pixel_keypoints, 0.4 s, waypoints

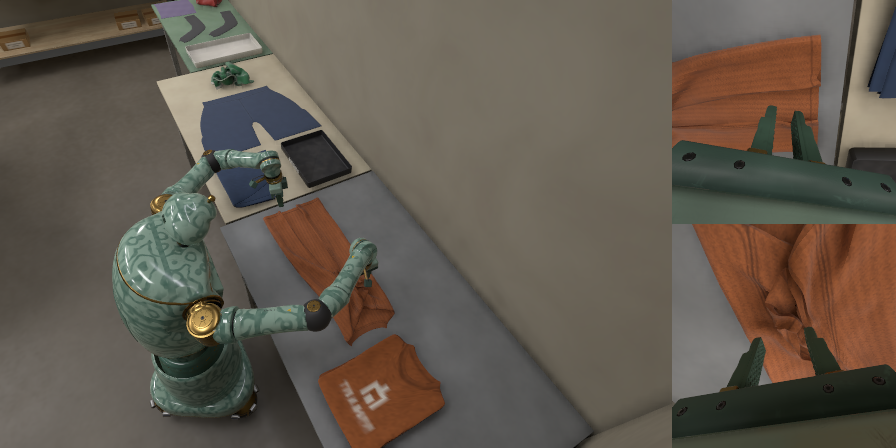R 92 203 1532, 1 54 84, -91 35 -22, 49. L -228 -91 1675, 10 68 73, -15 -71 69, 20. Base. Camera 2193, 4 -62 -78

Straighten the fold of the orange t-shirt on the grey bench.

R524567522529581521514593521 L438433500 B500500500
